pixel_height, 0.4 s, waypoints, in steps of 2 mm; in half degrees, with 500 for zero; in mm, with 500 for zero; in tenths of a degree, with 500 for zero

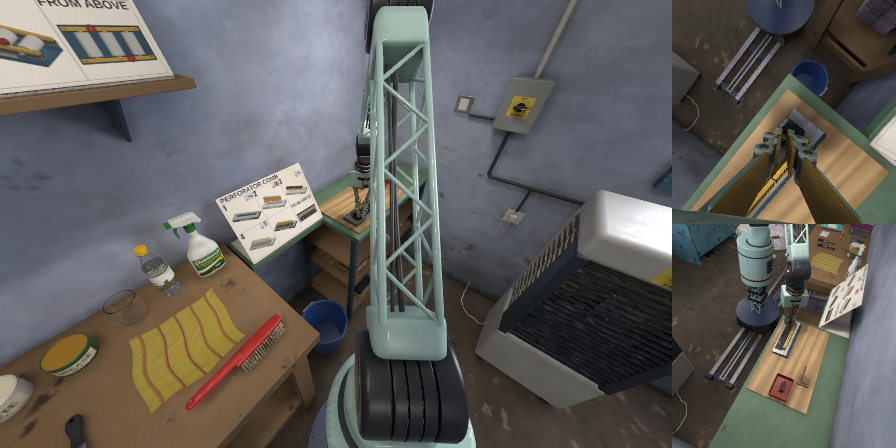R 125 685 885, 0 100 0, -99 0 17, 8. Base. Camera 1600, 0 65 76, 100 0 0

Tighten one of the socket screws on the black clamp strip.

R360211458501575500492 B500500500
